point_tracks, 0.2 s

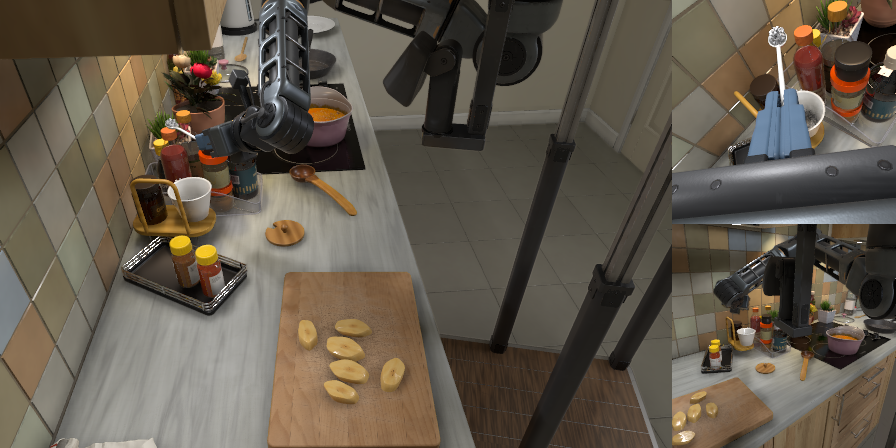R -240 -153 914, -72 -1 69, 63 -41 66, 4. Camera 1604, 0 -79 -62
0: (243.7, 132.4, 0.831)
1: (199.5, 141.6, 0.906)
2: (209.9, 137.8, 0.921)

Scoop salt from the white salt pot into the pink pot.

0: (243.1, 128.2, 0.826)
1: (199.6, 137.6, 0.902)
2: (208.4, 134.5, 0.915)
